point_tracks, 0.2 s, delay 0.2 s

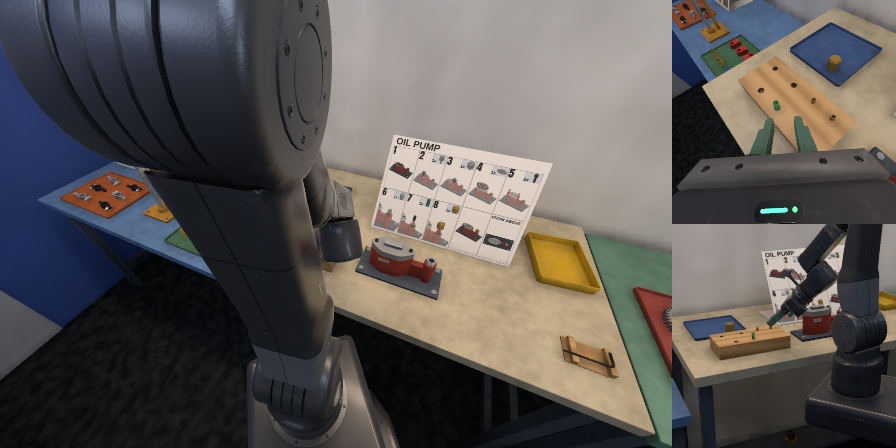R -73 45 685, -37 5 93, 86 -35 36, 28. Camera 1477, 0 -72 -69
0: (321.8, 240.3, 0.574)
1: (299.1, 243.2, 0.677)
2: (315.5, 236.4, 0.694)

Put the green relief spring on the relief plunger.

0: (315.8, 238.0, 0.581)
1: (292.6, 242.5, 0.681)
2: (308.6, 235.1, 0.700)
